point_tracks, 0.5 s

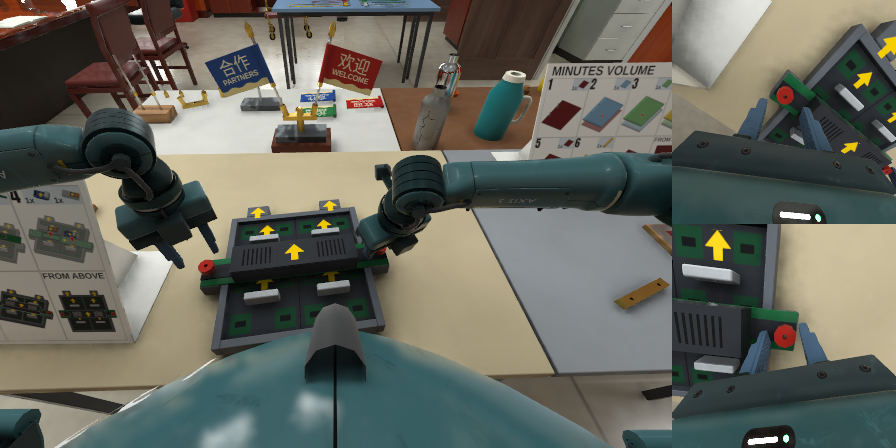R 85 47 519, -8 46 89, 89 -36 27, 41. L -239 49 450, 0 66 75, 84 -41 36, 46. Base. Head 0 49. Camera 475, 0 -66 -75
0: (396.0, 218.0, 0.413)
1: (365.0, 252.9, 0.511)
2: (391.3, 240.9, 0.527)
10: (159.9, 200.6, 0.361)
11: (214.3, 243.2, 0.462)
12: (174.1, 260.8, 0.438)
base: (0.000, 0.000, 0.000)
head: (-0.002, 0.848)

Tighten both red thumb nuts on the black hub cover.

0: (386.9, 203.7, 0.429)
1: (378.4, 260.5, 0.499)
2: (377.5, 234.9, 0.540)
10: (159.8, 200.6, 0.360)
11: (214.2, 243.2, 0.462)
12: (174.1, 260.8, 0.438)
